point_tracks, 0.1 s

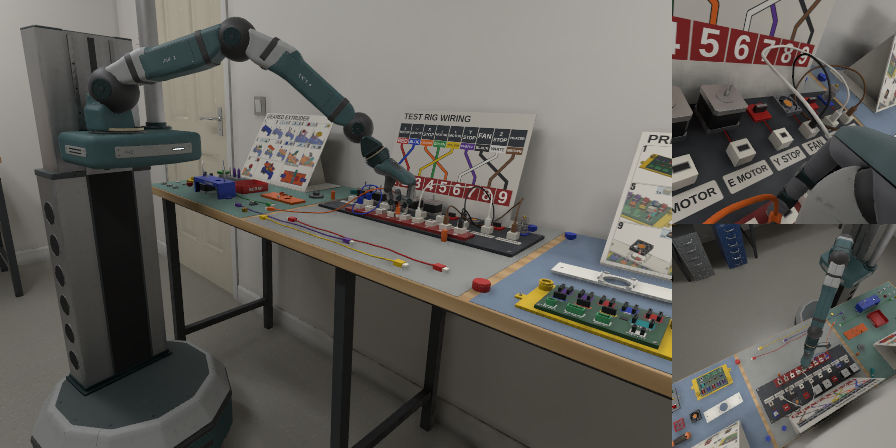R 168 -45 1096, 0 90 44, 95 14 -27, 1, tips 15 34 124, 16 56 126, 6 44 71. Base. Camera 297, 3 -96 -27
0: (401.1, 163.0, 1.043)
1: (393.9, 205.7, 1.099)
2: (401.6, 206.7, 1.093)
3: (0.015, 0.034, 0.124)
4: (0.016, 0.056, 0.126)
5: (0.006, 0.044, 0.071)
base: (0.000, 0.000, 0.000)

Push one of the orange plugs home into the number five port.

0: (401.1, 163.0, 1.043)
1: (394.0, 205.7, 1.099)
2: (401.6, 206.6, 1.093)
3: (0.016, 0.048, 0.120)
4: (0.018, 0.043, 0.121)
5: (0.006, 0.044, 0.069)
